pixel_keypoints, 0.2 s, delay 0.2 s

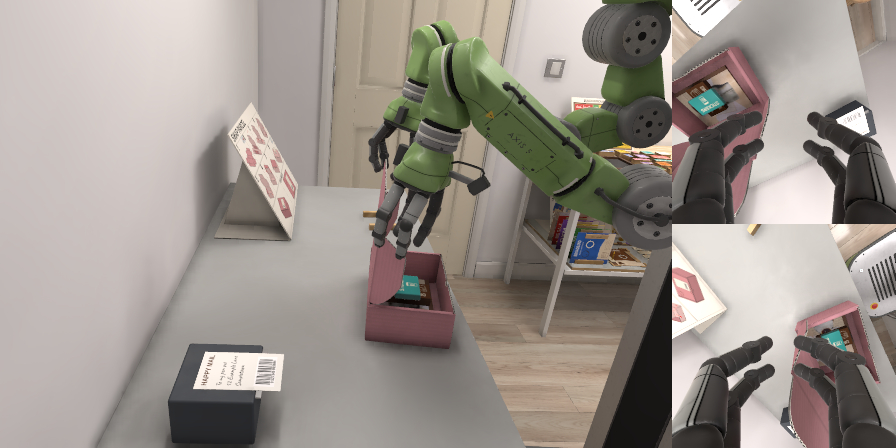R 113 -115 1027, -28 87 41, 82 44 -37, 23, tips 18 -20 146, 18 19 146, -18 19 146, -18 -19 146. L 98 22 750, -27 88 40, -52 22 -83, 49, tips 19 33 147, 18 -32 147, -18 -32 147, -18 32 147. Base. Camera 543, 6 -91 -40

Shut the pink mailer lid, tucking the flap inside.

R572320491539397483561408499t500500500i500501500m500501500r500500500 L591410459566545440562505479t500510500i500489500m500488500r500511500 B500500500
